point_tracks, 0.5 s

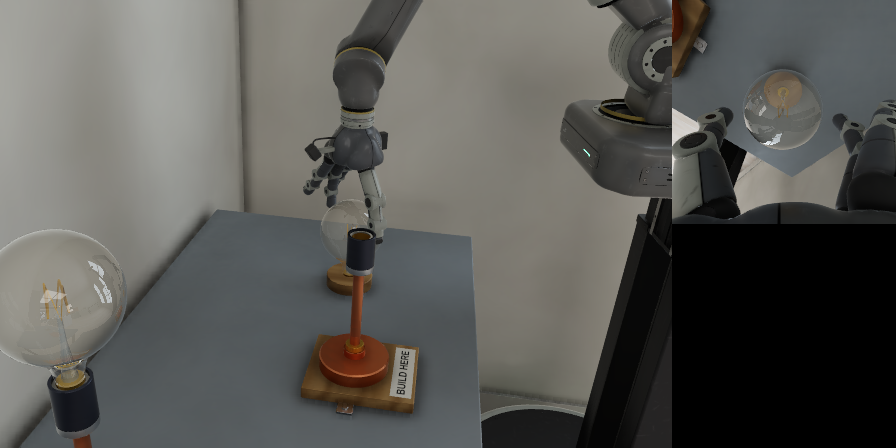R 31 -20 1193, -3 90 44, -50 -40 77, 139, tips 0 -83 176, 30 121 160, 0 80 178, -30 124 157. Base. Camera 656, 4 -90 -44
0: (354.4, 152.2, 1.140)
1: (374.5, 229.4, 1.131)
2: (330.5, 196.9, 1.254)
3: (0.000, -0.083, 0.176)
4: (0.030, 0.121, 0.160)
5: (0.000, 0.080, 0.178)
6: (-0.030, 0.124, 0.157)
base: (0.000, 0.000, 0.000)

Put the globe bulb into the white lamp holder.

0: (353.7, 166.4, 1.151)
1: (371.4, 241.5, 1.148)
2: (331.3, 210.4, 1.261)
3: (0.000, -0.077, 0.176)
4: (0.030, 0.125, 0.157)
5: (0.000, 0.072, 0.178)
